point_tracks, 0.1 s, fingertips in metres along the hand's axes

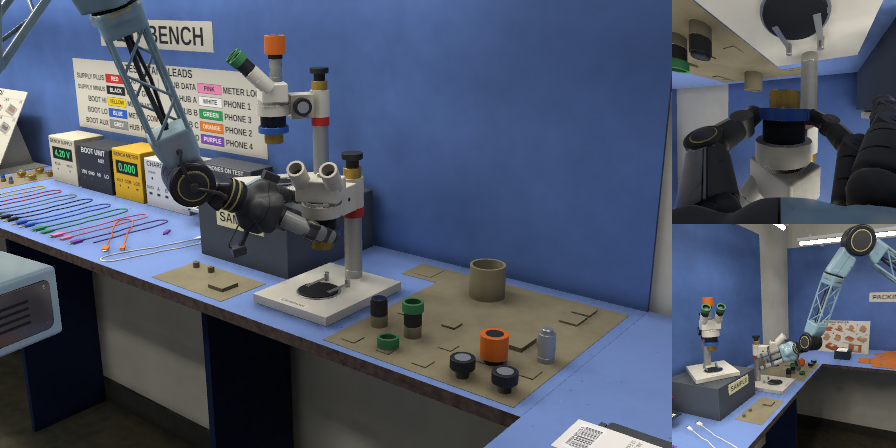R -32 9 1526, 81 32 50, -42 -28 86, 58, tips 0 -41 175, 30 116 164, 0 40 178, -30 113 166. Base. Camera 599, -2 -96 -29
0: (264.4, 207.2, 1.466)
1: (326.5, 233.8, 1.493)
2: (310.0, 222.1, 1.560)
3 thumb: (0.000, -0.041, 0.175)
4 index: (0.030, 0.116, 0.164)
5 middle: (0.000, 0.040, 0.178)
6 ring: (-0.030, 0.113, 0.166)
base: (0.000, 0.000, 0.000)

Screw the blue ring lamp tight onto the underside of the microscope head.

0: (269.0, 210.0, 1.449)
1: (327.5, 232.5, 1.500)
2: (308.9, 224.0, 1.549)
3 thumb: (0.000, -0.029, 0.173)
4 index: (0.030, 0.108, 0.170)
5 middle: (0.000, 0.021, 0.174)
6 ring: (-0.030, 0.106, 0.171)
